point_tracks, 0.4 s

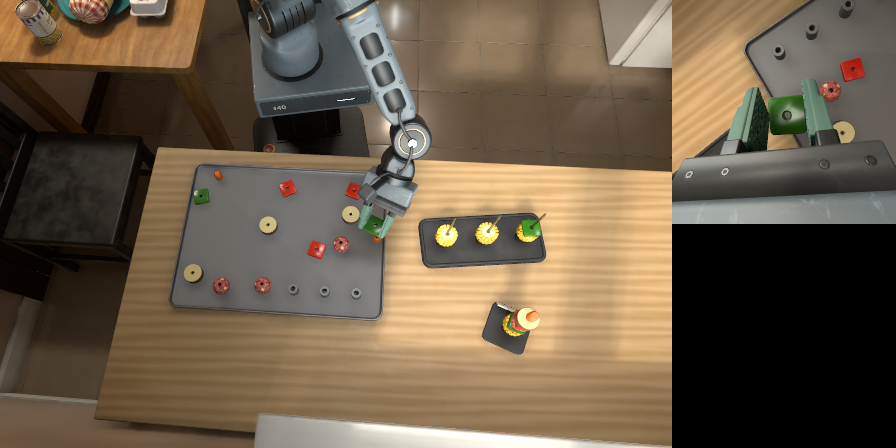R 75 1 905, -30 84 45, -89 -42 19, 34. Camera 1865, -4 -35 -94
0: (395.2, 169.1, 0.851)
1: (385.7, 229.5, 0.900)
2: (360.9, 218.0, 0.910)

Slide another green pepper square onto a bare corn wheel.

0: (448.7, 154.4, 0.830)
1: (447.1, 217.1, 0.878)
2: (422.0, 212.5, 0.883)
